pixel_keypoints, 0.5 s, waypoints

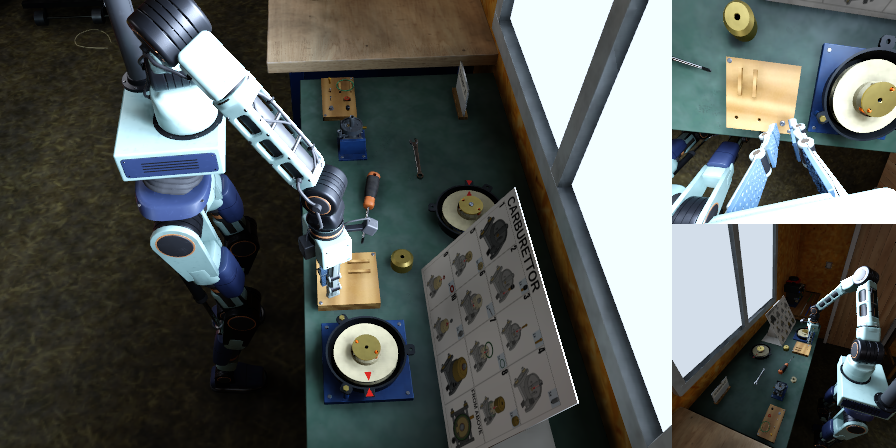R -13 119 1288, 2 63 78, 42 70 -58, 20. Camera 1160, -1 -62 -78

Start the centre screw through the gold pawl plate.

R490547520488586519496608520
